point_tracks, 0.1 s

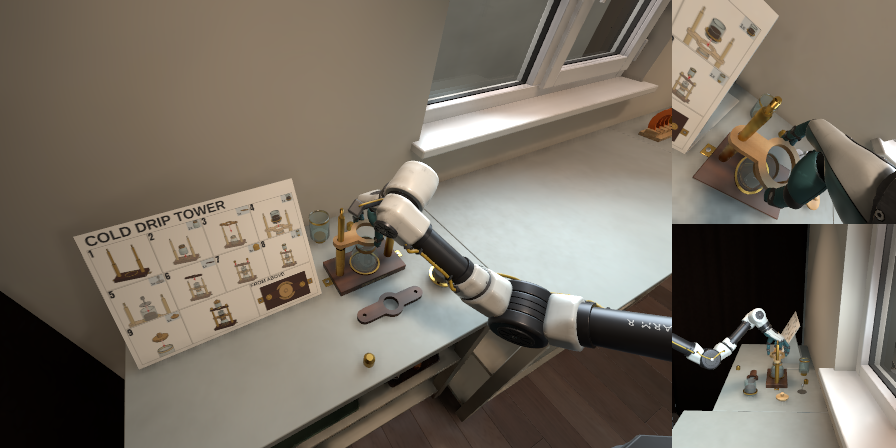R 78 15 723, 1 72 69, -43 -62 66, 76, tips 15 5 125, 23 95 127, 6 95 125, -11 43 56, -22 42 51. Base. Camera 662, 1 -72 -69
0: (370.7, 189.7, 0.640)
1: (377.7, 242.5, 0.692)
2: (357.8, 217.3, 0.755)
3: (0.015, 0.005, 0.125)
4: (0.023, 0.095, 0.127)
5: (0.006, 0.095, 0.125)
6: (-0.011, 0.043, 0.056)
7: (-0.022, 0.042, 0.051)
base: (0.000, 0.000, 0.000)

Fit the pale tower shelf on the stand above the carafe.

0: (370.2, 193.7, 0.647)
1: (375.5, 243.6, 0.703)
2: (358.8, 222.3, 0.756)
3: (0.015, 0.027, 0.124)
4: (0.023, 0.088, 0.129)
5: (0.007, 0.079, 0.124)
7: (-0.021, 0.041, 0.052)
